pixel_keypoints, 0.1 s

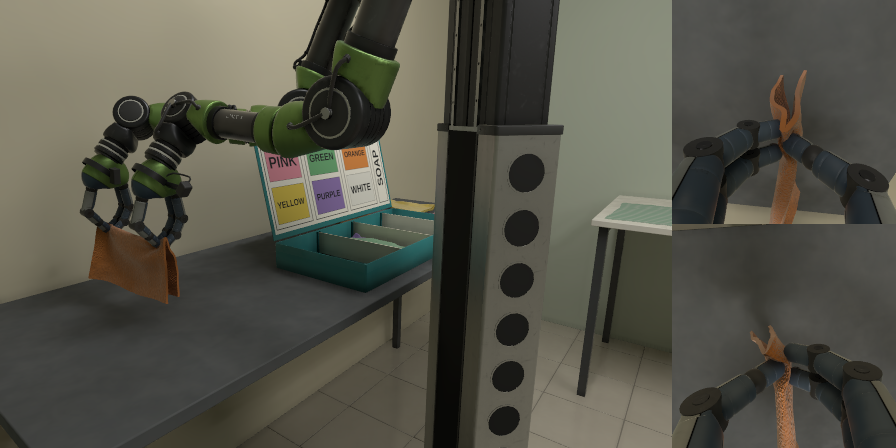R -484 4 968, -9 94 32, 60 -20 77, 0, tips 0 -8 142, 12 8 145, -12 9 145. L -334 30 858, -8 95 31, -60 20 -77, 0, tips 0 8 142, 12 -9 144, -12 -8 144. Base. Camera 399, 0 -97 -23

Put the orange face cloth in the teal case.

R282411476280496480289493480t500521487i500482491m500482491 L337421475331517476344513481t500478487i500516493m500517492 B500500500
